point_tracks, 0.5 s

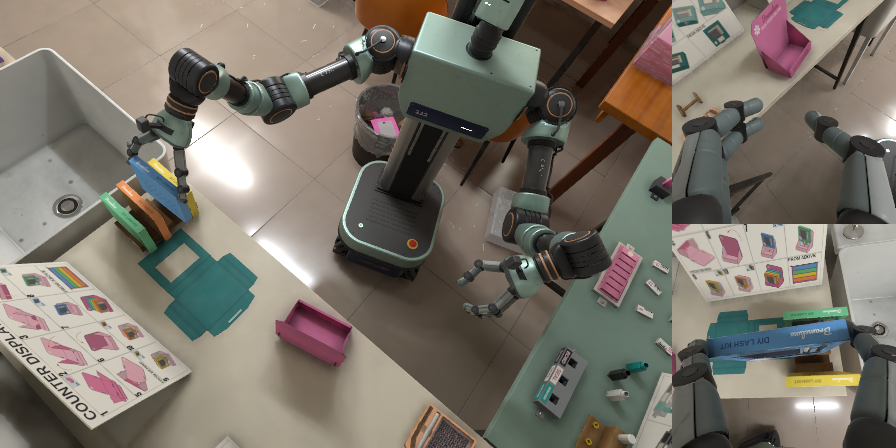R -383 -103 892, -48 79 38, -76 -59 26, 126, tips 0 -88 139, 12 64 147, -12 102 130. L 279 149 890, -82 41 41, -9 -79 61, 43, tips 0 31 145, 12 -30 146, -12 -30 147. Base. Camera 1039, 12 -45 -89
0: (173.3, 124.5, 0.846)
1: (177.2, 194.0, 0.872)
2: (132.4, 155.5, 0.911)
3: (0.000, -0.088, 0.139)
4: (0.012, 0.064, 0.147)
5: (-0.012, 0.102, 0.130)
10: (523.8, 273.3, 0.841)
11: (463.0, 280.5, 0.909)
12: (471.3, 307.2, 0.871)
13: (0.000, 0.031, 0.145)
14: (0.012, -0.030, 0.146)
15: (-0.012, -0.030, 0.147)
base: (0.000, 0.000, 0.000)

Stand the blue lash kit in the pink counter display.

0: (212.0, 169.5, 0.814)
1: (220.9, 240.2, 0.839)
2: (167.8, 203.6, 0.875)
3: (0.000, -0.083, 0.142)
4: (0.012, 0.053, 0.148)
10: (523.9, 273.2, 0.841)
11: (462.9, 280.2, 0.909)
12: (471.3, 307.0, 0.870)
14: (0.012, -0.029, 0.146)
15: (-0.012, -0.029, 0.146)
